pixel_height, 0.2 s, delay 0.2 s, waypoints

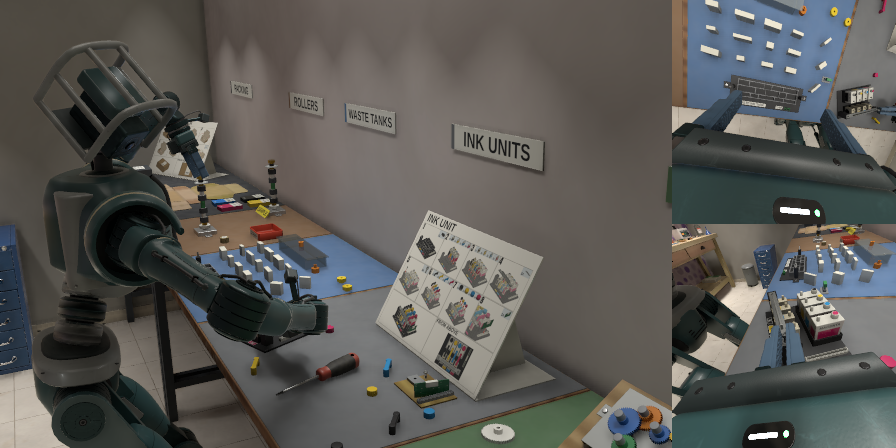R -180 622 1514, -53 28 80, 81 -11 58, 8. L -395 384 1979, 36 93 -1, 37 -16 -91, 110. Base. Camera 703, -1 27 96, 100 4 0

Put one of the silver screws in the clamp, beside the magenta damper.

R266315076500500502492 L199172319500500500500 B500500500
